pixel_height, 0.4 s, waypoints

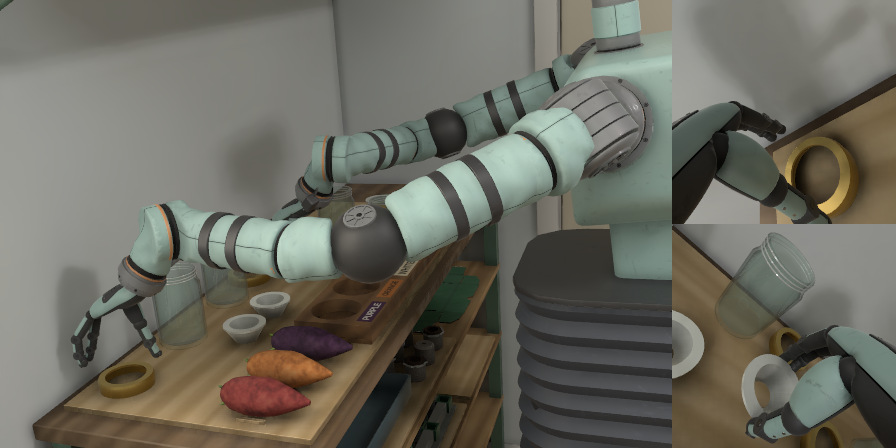R -120 465 1317, 0 100 0, -85 1 52, 60, tips 13 4 105, 18 77 106, 3 77 106. L -346 480 1016, 0 100 0, 100 0 -2, 81, tips 12 11 103, 18 -87 105, 3 -90 106. Base. Camera 539, -3 30 95, 100 9 0

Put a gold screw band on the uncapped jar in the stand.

R310204146500500500485t501520499i499486500m500495500 L119352059t500500500i500498500m500500500 B500500500
